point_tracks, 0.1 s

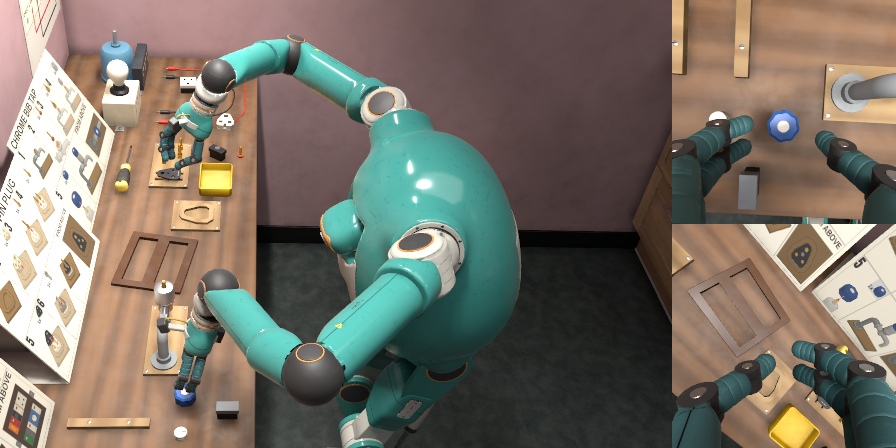R -363 -146 1854, -49 70 51, -72 -66 21, 14, tips 0 -16 145, 12 15 147, -12 15 147. L -292 283 1600, -36 72 59, -7 -66 75, 54, tips 0 36 145, 12 -34 147, -12 -37 147. Base. Camera 1381, 8 -75 -66
0: (195.4, 117.1, 1.793)
1: (178.8, 162.9, 1.851)
2: (168.5, 153.3, 1.858)
3: (0.000, -0.016, 0.145)
4: (0.012, 0.015, 0.147)
5: (-0.012, 0.015, 0.147)
10: (200.8, 329.0, 1.529)
11: (185.7, 353.8, 1.628)
12: (183.2, 384.1, 1.572)
13: (0.000, 0.036, 0.145)
14: (0.012, -0.034, 0.147)
15: (-0.012, -0.037, 0.147)
base: (0.000, 0.000, 0.000)

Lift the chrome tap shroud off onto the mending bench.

0: (195.4, 117.2, 1.793)
1: (178.9, 163.2, 1.851)
2: (168.4, 153.4, 1.858)
4: (0.012, 0.015, 0.146)
5: (-0.012, 0.015, 0.146)
10: (199.6, 307.8, 1.502)
11: (184.6, 334.5, 1.602)
12: (182.0, 364.4, 1.546)
15: (-0.012, -0.035, 0.147)
